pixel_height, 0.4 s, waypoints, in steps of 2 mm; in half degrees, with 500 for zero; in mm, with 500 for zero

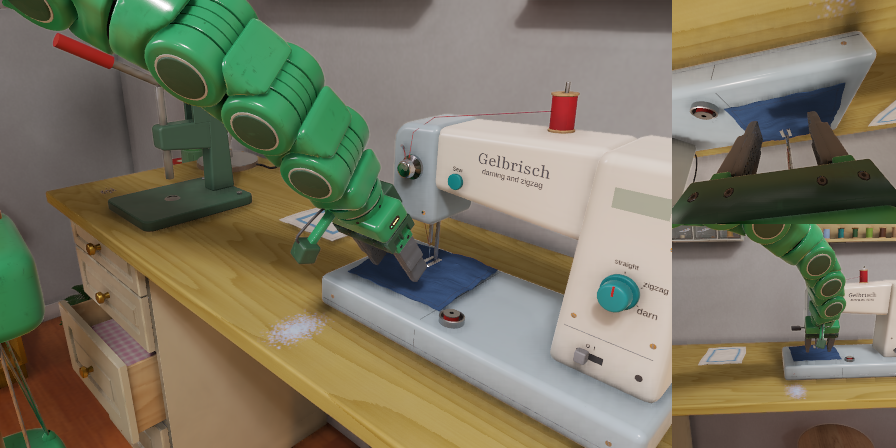R 82 320 658, 44 80 40, -68 0 73, 58. Camera 1217, 0 38 93, 100 0 0

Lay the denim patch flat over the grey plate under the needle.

R370247466492500509500
